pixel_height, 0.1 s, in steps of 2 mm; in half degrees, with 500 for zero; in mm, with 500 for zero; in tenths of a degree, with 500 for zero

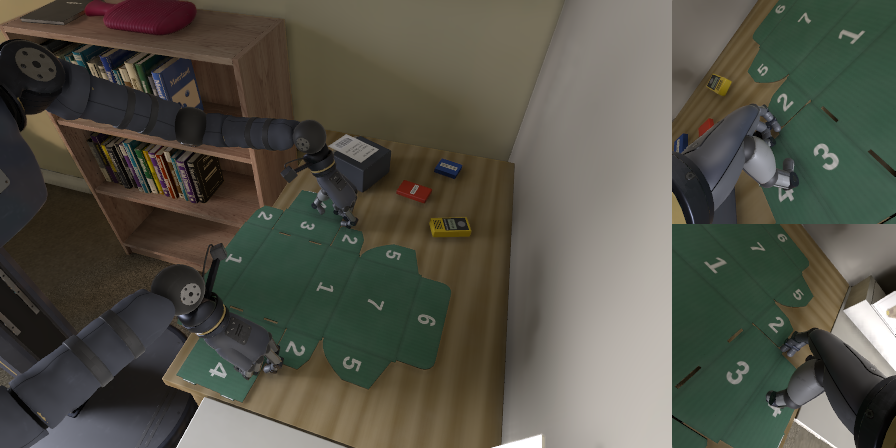R -166 702 356, -20 98 4, 96 20 -19, 68, tips 15 6 124, 23 89 125, 6 89 125, -10 40 66, -22 39 60. L -15 722 728, -17 98 11, -84 -20 51, 30, tips 16 -16 107, 16 -78 108, 6 -44 74, -10 -40 66, -22 -39 60. Base. Camera 1505, -1 71 70, 100 1 0

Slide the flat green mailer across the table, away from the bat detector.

R234350401500497501499t500501500i501499500m500499500r500500500l500501500 L318215391500498501499t500500500i500500500m500500500r500500500l500500500
